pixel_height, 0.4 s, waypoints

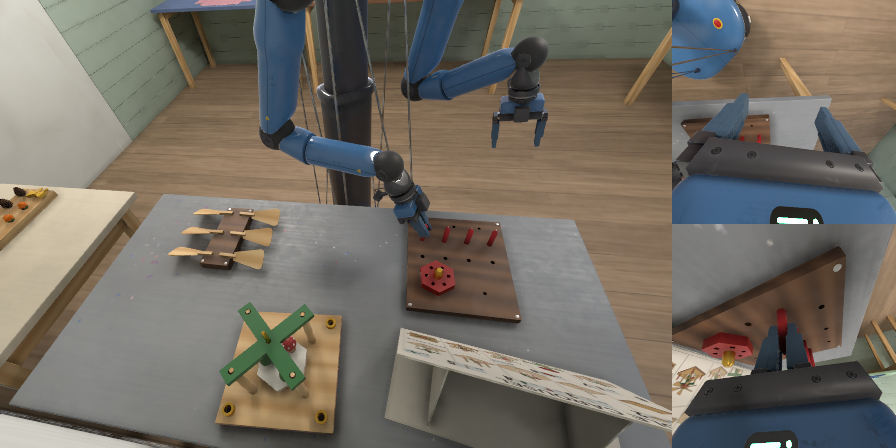R 190 678 547, 46 86 -21, 41 0 91, 13. L 459 548 744, 15 98 -13, 94 -18 -30, 94. Base. Camera 721, -6 76 65, 100 8 0

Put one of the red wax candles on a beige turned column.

R423223083500501500487 L514140173 B500500500
